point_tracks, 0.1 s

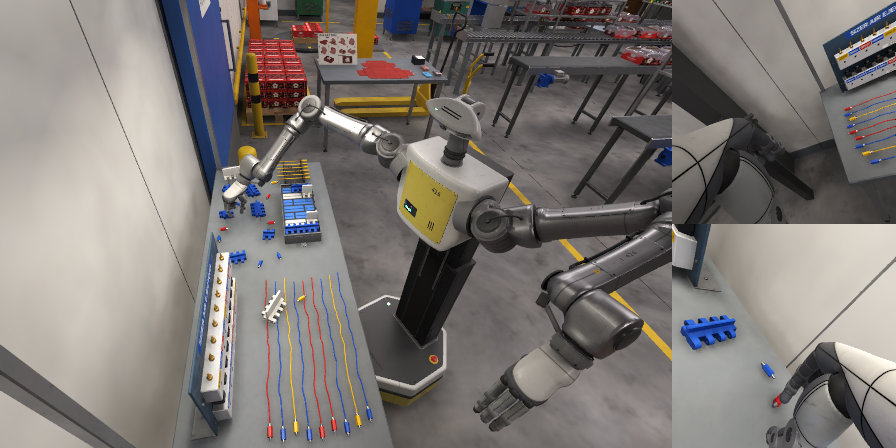R -446 -49 1470, -6 75 66, -77 38 -51, 17, tips 15 27 134, 16 74 135, 7 47 80, -11 43 71. L 329 334 642, -6 73 68, 86 -31 41, 104, tips 9 10 133, 25 -112 135, 6 -113 135, -11 -113 131. Base. Camera 1066, 5 -73 -68
0: (231.6, 190.5, 1.391)
1: (239.4, 210.7, 1.480)
2: (231.7, 213.7, 1.461)
3: (0.015, 0.027, 0.134)
4: (0.016, 0.074, 0.135)
5: (0.007, 0.047, 0.080)
6: (-0.011, 0.043, 0.071)
10: (531.1, 366.9, 0.560)
11: (522.5, 377.7, 0.667)
12: (481.5, 410.9, 0.616)
13: (0.009, 0.010, 0.133)
14: (0.025, -0.112, 0.135)
15: (0.006, -0.113, 0.135)
16: (-0.011, -0.113, 0.131)
base: (0.000, 0.000, 0.000)

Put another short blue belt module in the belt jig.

0: (225.5, 186.6, 1.420)
1: (233.8, 206.8, 1.508)
2: (225.6, 209.1, 1.493)
3: (0.014, 0.027, 0.134)
4: (0.017, 0.074, 0.135)
10: (531.1, 367.0, 0.560)
11: (522.6, 377.8, 0.667)
12: (481.5, 411.0, 0.616)
